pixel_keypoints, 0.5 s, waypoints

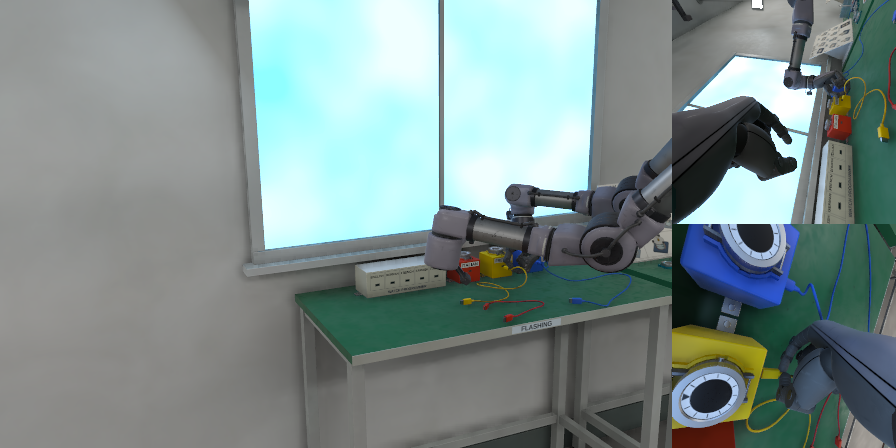R 522 140 1765, -61 79 -4, 79 60 -9, 0, tips 14 38 109, 21 51 110, 5 45 63, -12 43 56, -28 40 51. L 267 59 1468, -19 31 93, -65 67 -36, 9, tips 15 -30 125, 22 -64 125, 5 -44 74, -11 -40 66, -27 -38 59. Base. Camera 555, -4 -98 -21

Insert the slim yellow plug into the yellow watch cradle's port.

R695520505669564505675570505t502508496i499493496m500500501r500500501l500500501 L625514500604539501608530499t500501500i500500500m500500500r500500500l500500500 B500500500
